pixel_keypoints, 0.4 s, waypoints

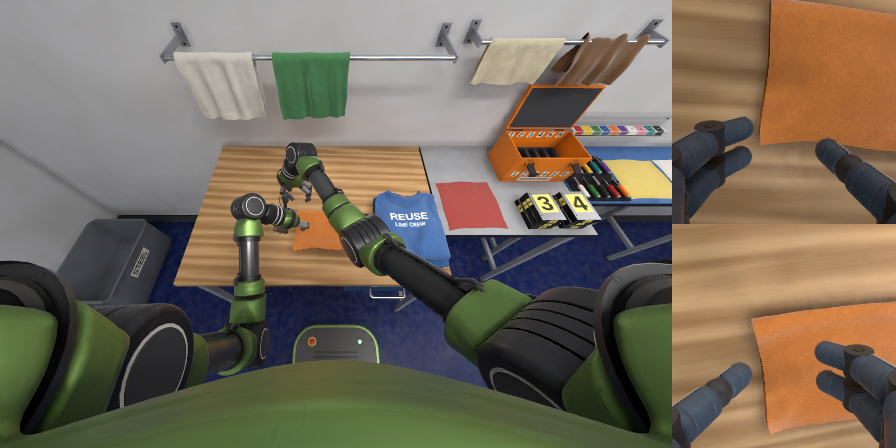R -147 -106 894, 13 47 87, 99 -3 -13, 44, tips 0 -31 146, 12 30 146, -12 30 147. L -154 17 821, 6 27 96, 100 1 -6, 44, tips 0 31 146, 12 -30 147, -12 -30 147. Base. Head 0 60. Camera 1682, 0 -50 -87

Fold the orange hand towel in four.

R456444558t500500500i500499500m500499500 L451503565469516555450515556t500500500i500500500m500500500 B500500500
